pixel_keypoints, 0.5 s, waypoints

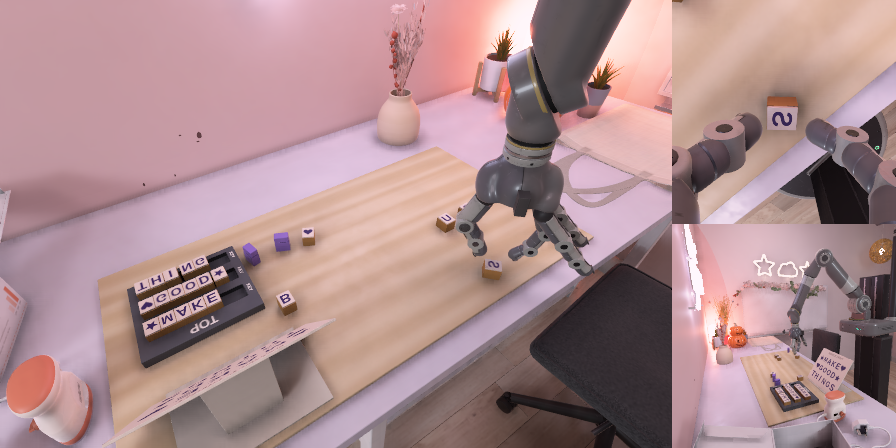R 275 39 596, 9 75 65, 95 12 -27, 33, tips 0 -29 176, 30 123 159, 0 27 178, -30 119 162. Base. Camera 510, -5 -75 -66

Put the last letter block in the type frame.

R675455512641536512678542510t500500500i500503498m500500501r500507494 B500500500
